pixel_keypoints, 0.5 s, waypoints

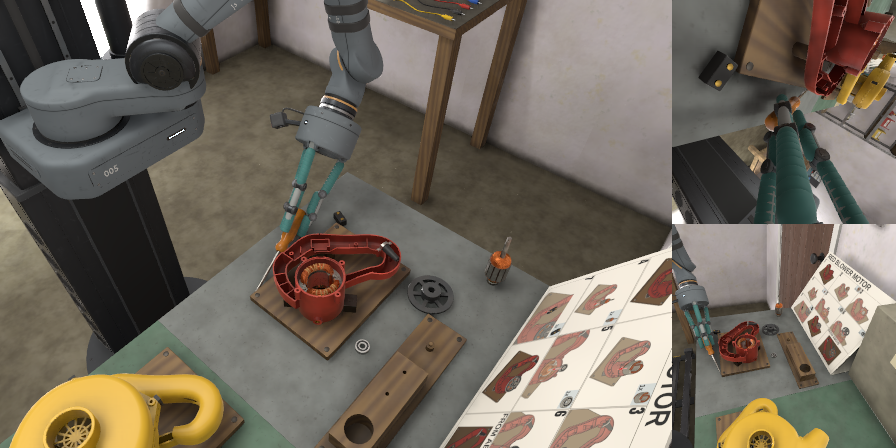R -75 2 861, -37 93 5, 59 28 -76, 24. Camera 670, 2 -68 -73

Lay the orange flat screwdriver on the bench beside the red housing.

R482412504449502515467517502
